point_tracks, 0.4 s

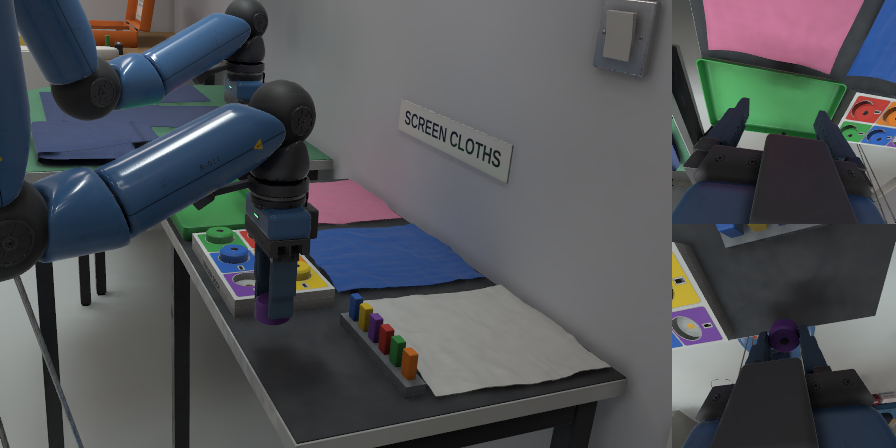R -75 89 897, -7 94 34, 39 34 -86, 42. L -170 -143 1364, -7 94 34, 38 34 -86, 94. Base. Camera 472, 7 -94 -34
0: (276.7, 202.5, 0.856)
1: (264.6, 286.6, 0.923)
2: (281.1, 308.5, 0.870)
10: (243.5, 79.0, 1.324)
11: (250.4, 153.0, 1.315)
12: (233.6, 137.4, 1.414)
base: (0.000, 0.000, 0.000)

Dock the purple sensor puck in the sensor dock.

0: (263.8, 177.0, 0.931)
1: (254.2, 257.8, 0.994)
2: (266.5, 273.4, 0.949)
10: (243.6, 79.2, 1.324)
11: (250.5, 153.2, 1.316)
12: (233.7, 137.6, 1.414)
